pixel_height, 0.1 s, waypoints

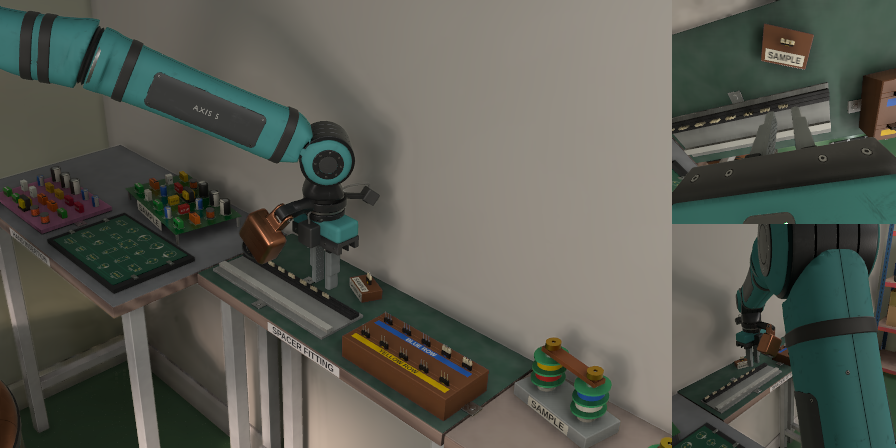R -13 710 1174, 0 100 0, 68 0 -73, 22. Base. Camera 764, 0 46 89, 100 -1 0

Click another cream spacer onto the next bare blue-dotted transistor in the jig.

R324276054500500501500 B500500500
